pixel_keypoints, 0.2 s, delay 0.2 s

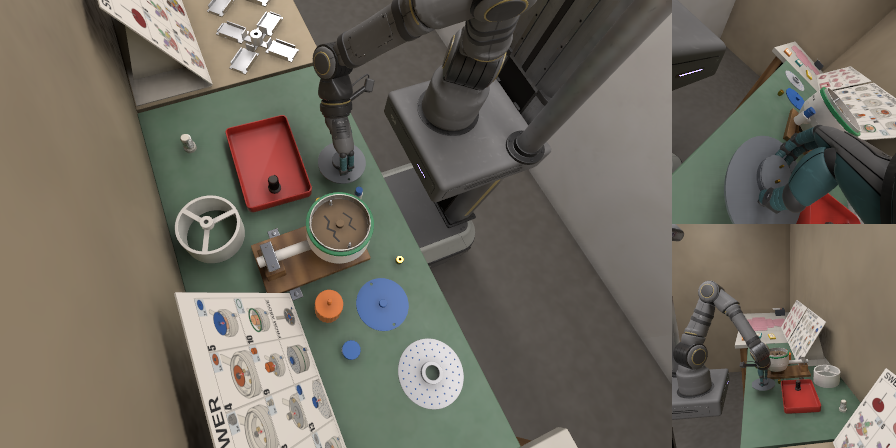R 15 -144 872, -5 38 92, 16 92 -37, 38, tips 13 11 105, 21 61 105, 6 62 105. Base. Camera 804, 5 -38 -92

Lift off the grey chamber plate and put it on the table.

R509372549504404539506428546t501522496i498489497m500490497 B500500500
